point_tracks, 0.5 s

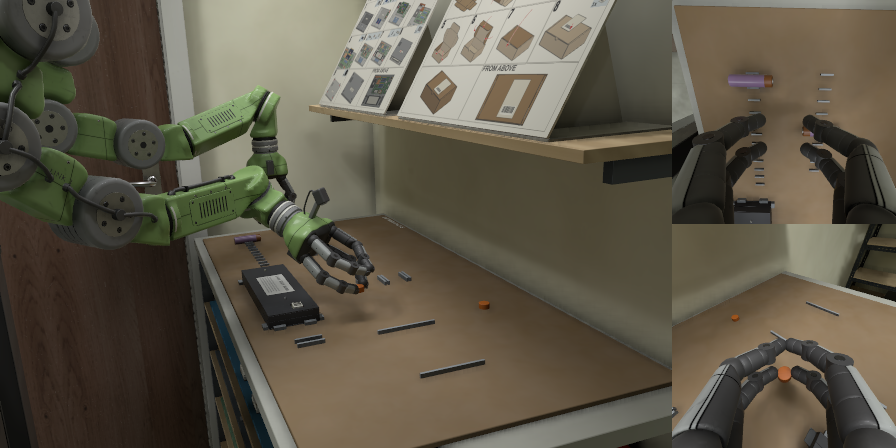R 40 84 1003, 76 56 -32, -52 24 -82, 0, tips 19 -4 146, 18 9 146, -18 15 146, -18 -15 147. L -154 -21 1448, 5 97 25, 95 -12 29, 40, tips 18 28 146, 18 -28 147, -18 -28 147, -18 28 146. Base. Camera 1279, -5 -97 -25
0: (304.5, 233.0, 1.042)
1: (362.5, 272.7, 1.012)
2: (356.5, 276.5, 0.995)
3: (0.019, -0.004, 0.146)
4: (0.018, 0.009, 0.146)
5: (-0.018, 0.015, 0.146)
6: (-0.018, -0.015, 0.147)
10: (265.4, 163.4, 1.418)
11: (282.0, 212.4, 1.456)
12: (256.9, 215.5, 1.439)
13: (0.018, 0.028, 0.146)
14: (0.018, -0.028, 0.147)
15: (-0.018, -0.028, 0.147)
16: (-0.018, 0.028, 0.146)
base: (0.000, 0.000, 0.000)

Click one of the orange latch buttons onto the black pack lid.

0: (242.0, 232.9, 1.078)
1: (295.9, 271.4, 1.047)
2: (289.0, 275.0, 1.031)
3: (0.019, -0.002, 0.144)
4: (0.018, 0.005, 0.145)
5: (-0.018, 0.011, 0.145)
6: (-0.018, -0.009, 0.145)
10: (265.5, 163.4, 1.418)
11: (282.1, 212.3, 1.456)
12: (257.1, 215.4, 1.439)
14: (0.018, -0.028, 0.146)
base: (0.000, 0.000, -0.001)
